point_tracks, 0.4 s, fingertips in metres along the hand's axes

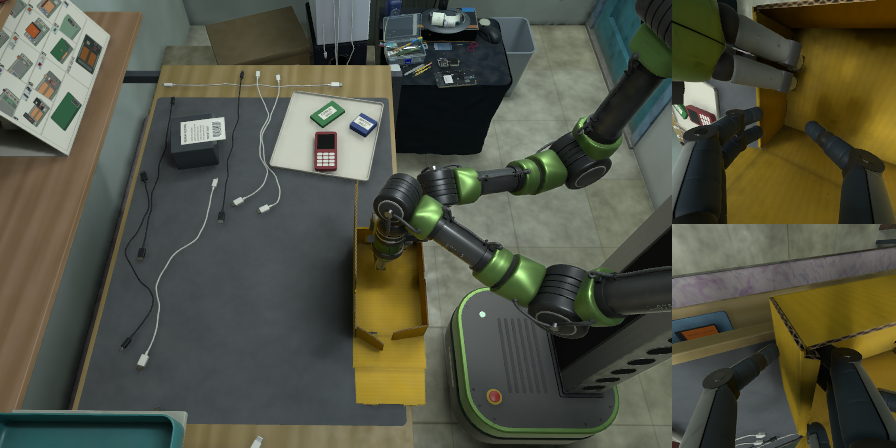R 144 35 1217, -27 69 68, -1 70 -71, 7, tips 0 -13 144, 12 12 146, -12 11 147. L 95 39 1149, -7 6 100, -3 100 -6, 46, tips 0 32 146, 12 -31 147, -12 -31 147. Base. Camera 1890, -1 -51 -86
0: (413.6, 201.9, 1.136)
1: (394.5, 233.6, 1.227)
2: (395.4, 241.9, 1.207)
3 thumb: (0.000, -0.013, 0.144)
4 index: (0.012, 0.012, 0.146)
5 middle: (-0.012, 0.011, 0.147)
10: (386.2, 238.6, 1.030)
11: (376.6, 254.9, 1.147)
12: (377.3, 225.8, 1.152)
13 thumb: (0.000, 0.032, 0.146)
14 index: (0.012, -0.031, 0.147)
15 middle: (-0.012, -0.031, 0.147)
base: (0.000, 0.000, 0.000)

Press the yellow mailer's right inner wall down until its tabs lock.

0: (413.5, 202.0, 1.136)
1: (394.6, 234.8, 1.225)
2: (395.2, 240.8, 1.210)
3 thumb: (0.000, -0.010, 0.143)
4 index: (0.012, 0.011, 0.147)
5 middle: (-0.012, 0.005, 0.145)
10: (387.6, 239.2, 1.028)
11: (377.9, 255.5, 1.145)
12: (378.6, 226.3, 1.149)
